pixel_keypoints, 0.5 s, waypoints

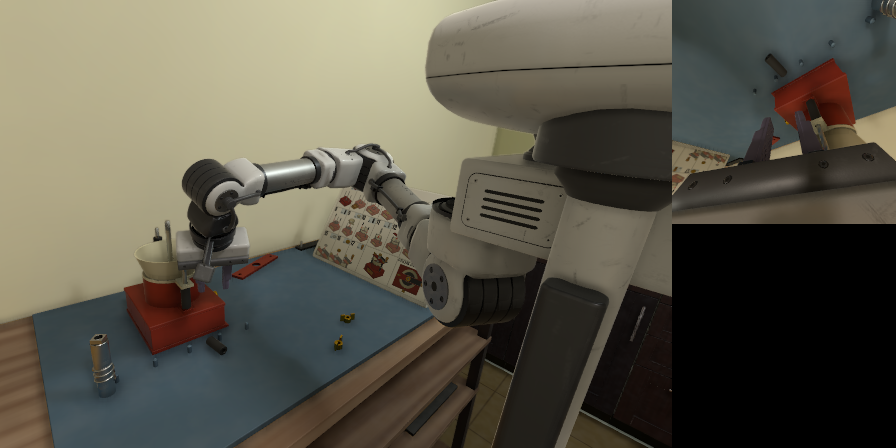R -229 110 630, -23 73 65, -92 6 -40, 31. Base. Camera 1362, 7 -95 -30

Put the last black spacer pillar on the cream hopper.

R404598531397645523374664494
